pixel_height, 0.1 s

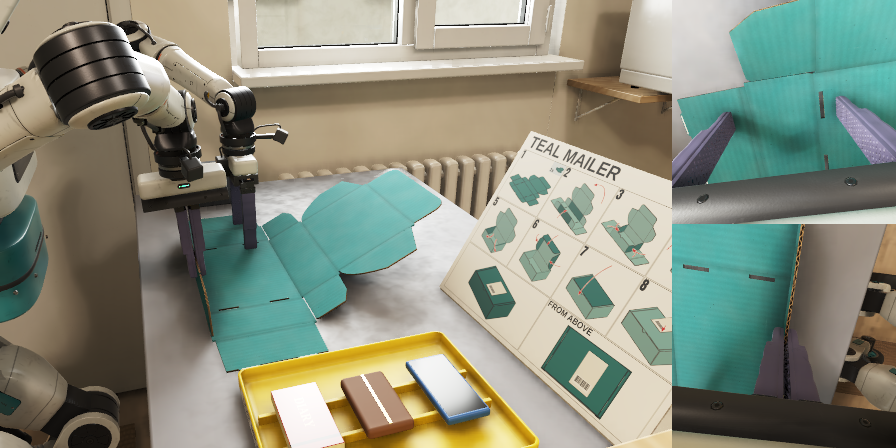R -228 445 860, 5 100 2, -94 6 -33, 3. L -187 485 1107, 0 100 0, 32 0 -95, 119. Base. Camera 500, 0 39 92, 100 0 0

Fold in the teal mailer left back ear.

R194269052503500491532 L243233006500500501501 B500500500
